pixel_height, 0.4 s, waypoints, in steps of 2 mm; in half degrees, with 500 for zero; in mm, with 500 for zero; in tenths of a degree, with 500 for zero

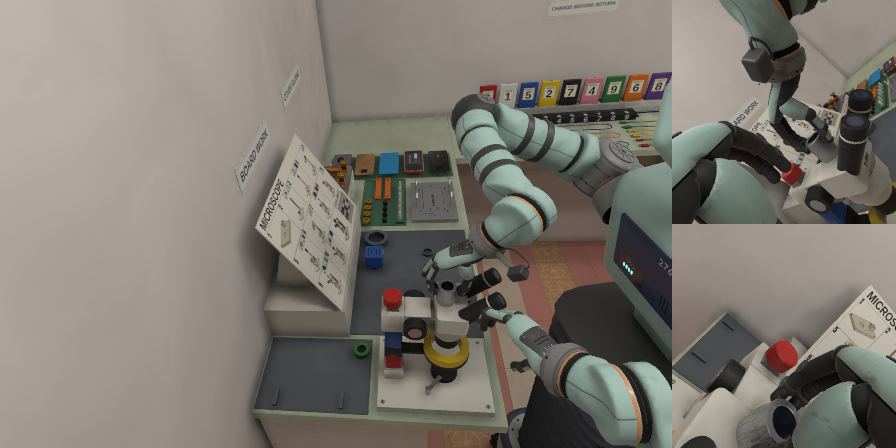R 134 591 527, -4 100 1, -96 -4 28, 33, tips 12 16 105, 19 62 105, 3 63 106. L 183 556 380, -22 88 42, 40 47 -79, 54, tips 12 -6 105, 17 -73 105, 3 -73 105. Base. Camera 1681, -8 62 78, 99 12 0

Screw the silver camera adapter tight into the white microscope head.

R447288545503418499508t500496500i499504500m500503499 L501342562500500500501t500500500i500500500m500500500 B500500500
